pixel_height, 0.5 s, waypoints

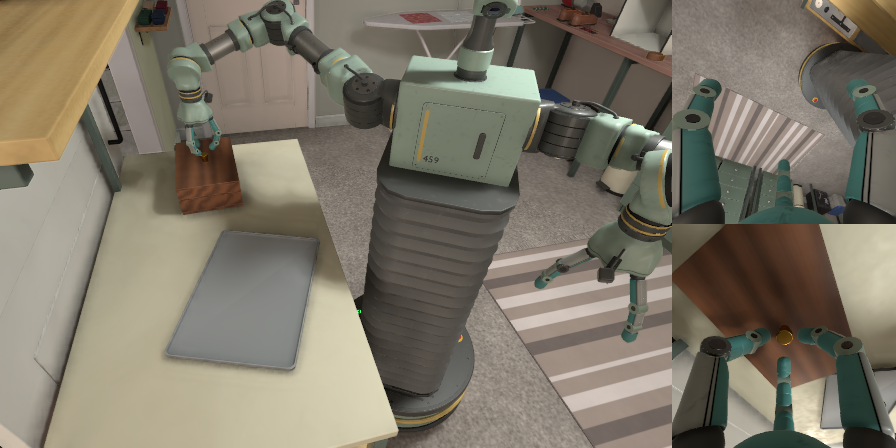R -384 620 1043, 0 100 0, 74 0 -67, 37, tips 0 -27 147, 23 13 147, -24 13 147. L 453 524 428, 0 100 0, -96 0 28, 142, tips 0 82 147, 71 -41 147, -71 -41 147. Base. Camera 764, 2 66 75, 100 -3 0

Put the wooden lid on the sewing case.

R203126221500500500499t500500500i500500500m500500500 L592292240 B500500500
